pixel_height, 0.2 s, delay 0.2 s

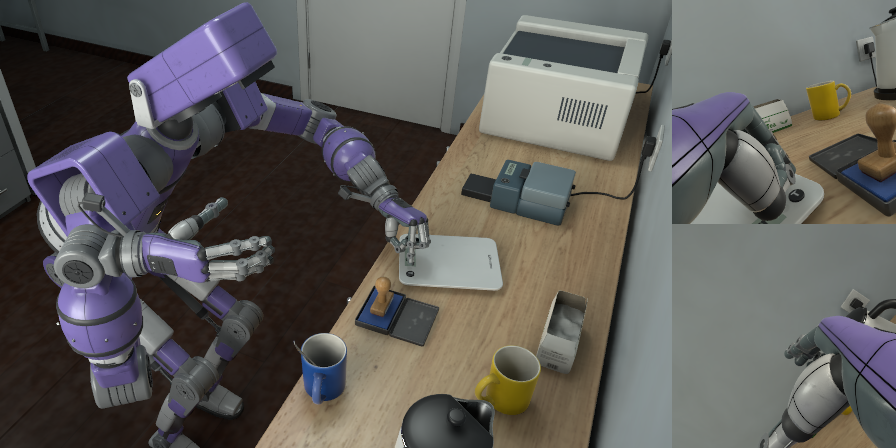R -138 545 694, 78 -8 62, 62 3 -78, 96, tips 15 -12 123, 21 106 124, 4 106 125, -13 107 122. L 154 873 988, 13 79 -60, -71 50 50, 0, tips 23 -45 81, 17 -49 125, 6 -44 75, -10 -40 67. Camera 928, 0 62 79, 100 0 0

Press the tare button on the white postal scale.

R240223382 L409265036t498501499i500501500m500500500r500500500
